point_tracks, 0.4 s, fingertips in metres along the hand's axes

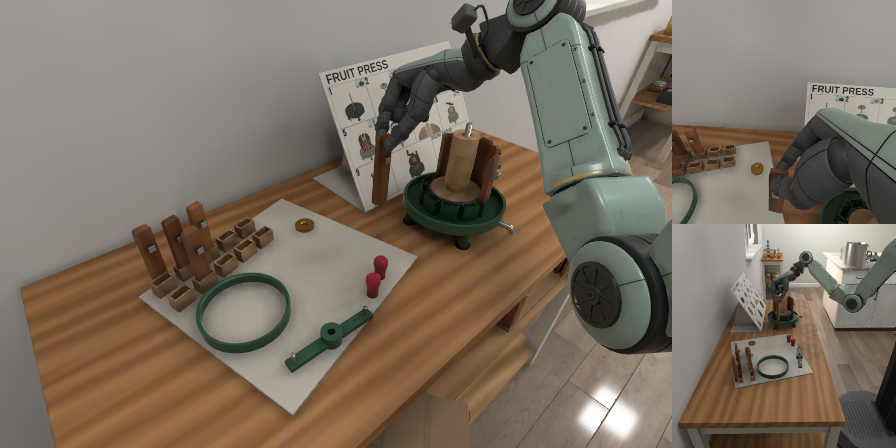R 85 -143 622, -45 81 37, -40 -55 73, 0, tips 19 44 148, 22 69 150, 8 54 76, -14 52 67. Base. Camera 518, -1 -79 -61
0: (426.2, 65.8, 0.578)
1: (389.9, 138.6, 0.615)
2: (383.8, 133.9, 0.630)
3 thumb: (0.019, 0.044, 0.148)
4 index: (0.022, 0.069, 0.150)
5 middle: (0.008, 0.054, 0.076)
6 ring: (-0.014, 0.052, 0.067)
base: (0.000, 0.000, 0.000)

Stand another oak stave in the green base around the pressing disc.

0: (490.7, 65.7, 0.591)
1: (447.9, 135.3, 0.634)
2: (442.3, 130.6, 0.650)
3 thumb: (0.022, 0.061, 0.142)
4 index: (0.025, 0.052, 0.143)
